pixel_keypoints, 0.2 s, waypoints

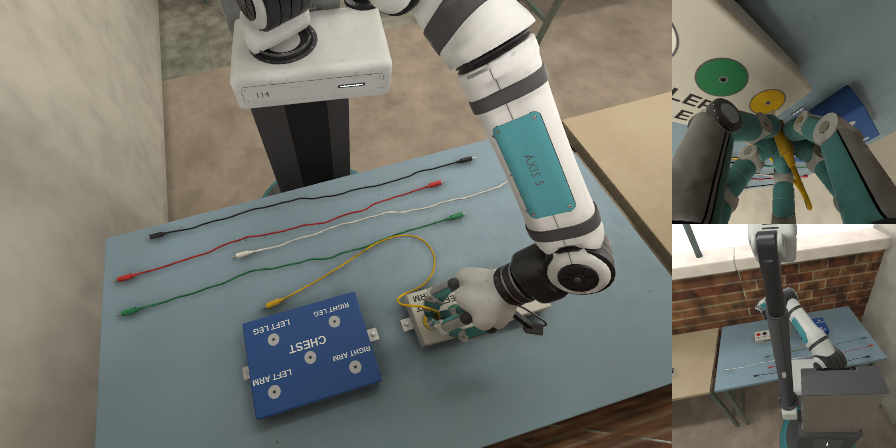R 179 166 602, -50 49 72, -85 -10 -52, 10, tips 0 -18 143, 11 -3 145, 7 8 143, -6 8 143, -10 -3 146. Base. Camera 1522, -5 -46 -89

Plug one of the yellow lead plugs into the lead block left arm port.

R655600517601635504593637506t500511494i463506467m485480482r517484483l533512470 B500500500
